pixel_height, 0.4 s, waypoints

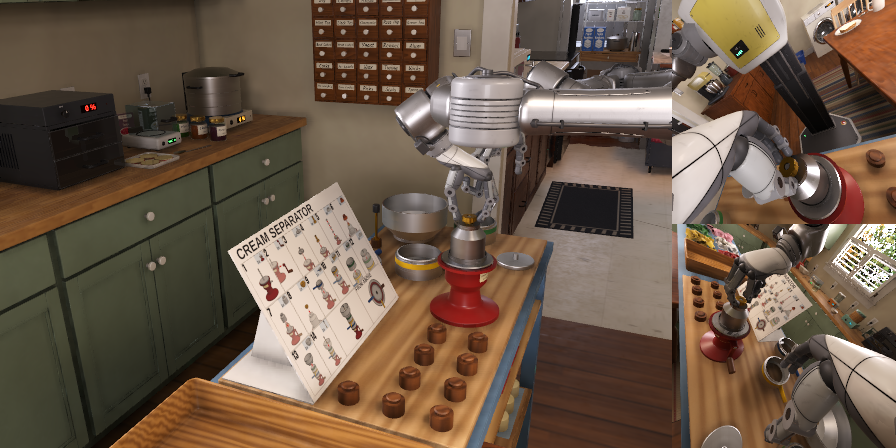R 384 412 1413, 0 100 0, -97 0 -25, 83, tips 10 1 134, 26 100 135, 7 101 136, -11 43 71. L 266 438 1192, 1 100 0, -100 1 9, 30, tips 15 -27 134, 26 -73 135, 6 -72 135, -11 -46 62. Base. Camera 679, -1 35 93, 100 2 0

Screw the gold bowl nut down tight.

R500170268500500500501t500499500i500500500m500500500r500500499 L468214241499447502501t500500500i500499500m501498501r500502508 B500500500
